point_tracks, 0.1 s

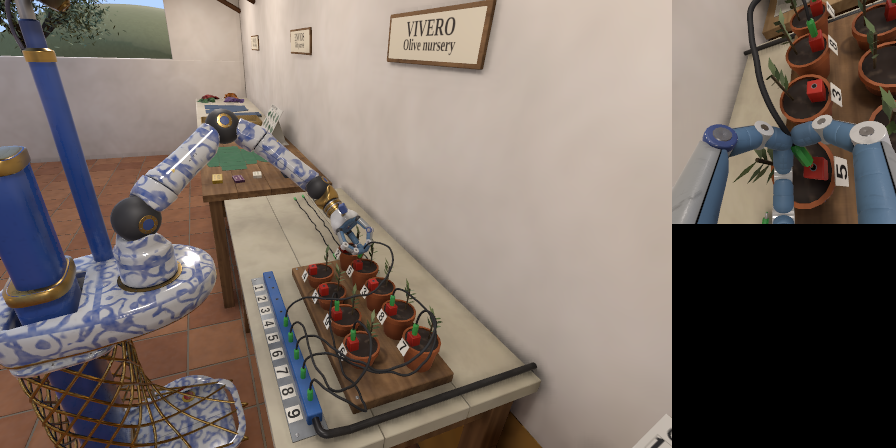R 89 77 997, 57 75 -33, -69 66 31, 1, tips 0 0 132, 11 9 132, -10 5 130. Base. Camera 680, 3 -89 -45
0: (341.8, 218.4, 1.037)
1: (368.6, 247.4, 0.994)
2: (363.3, 252.1, 1.001)
3: (0.000, 0.000, 0.132)
4: (0.011, 0.009, 0.132)
5: (-0.010, 0.005, 0.130)
base: (0.000, 0.000, 0.000)

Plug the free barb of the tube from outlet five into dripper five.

0: (341.6, 221.5, 1.042)
1: (368.2, 250.6, 0.999)
2: (363.3, 255.0, 1.005)
3: (0.000, 0.009, 0.124)
4: (-0.002, -0.001, 0.122)
5: (0.000, 0.000, 0.123)
